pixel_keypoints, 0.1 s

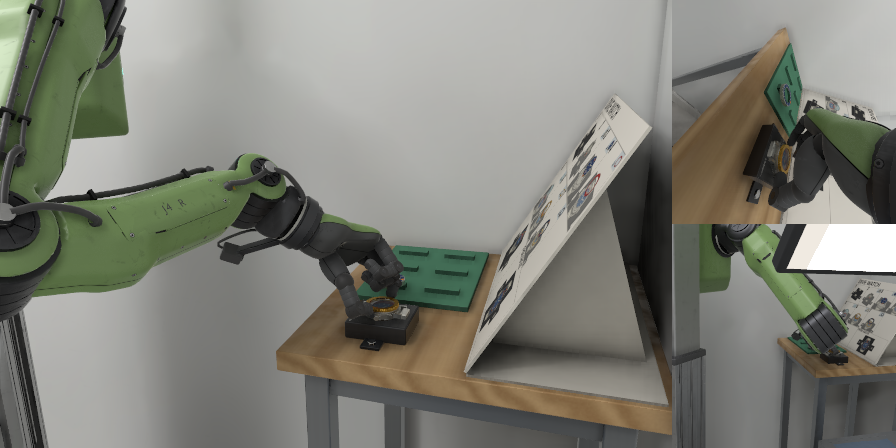R 61 104 740, 57 81 -16, 56 -23 79, 28, tips 16 17 106, 16 77 107, 6 43 74, -10 40 66. Base. Camera 331, -3 -96 -27

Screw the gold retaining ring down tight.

R493507500539633503556615498t500502500i500498500m500500500r500500500 B500500500
